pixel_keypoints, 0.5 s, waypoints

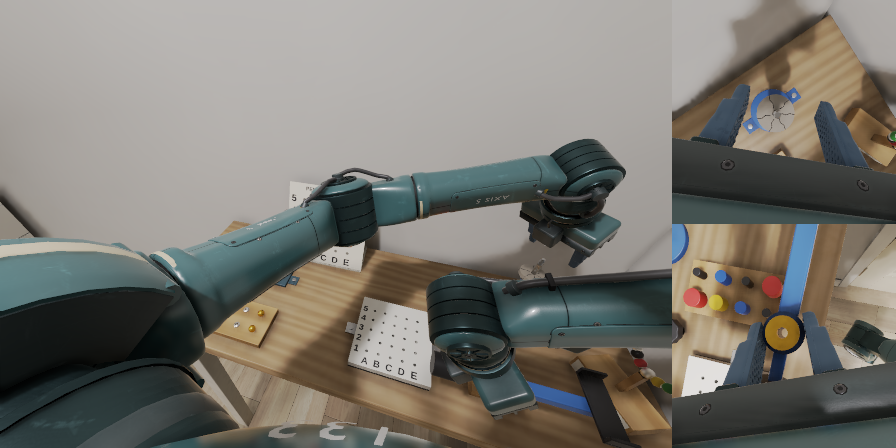R 225 215 366, 52 63 58, 11 63 -77, 35. L 400 43 479, 45 52 72, 45 57 -69, 62. Base. Head 33 39. Camera 513, 0 -78 -63

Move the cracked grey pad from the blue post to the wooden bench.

R642683498650703488669754510 L707524591721590578680547571 B500500500 E499500
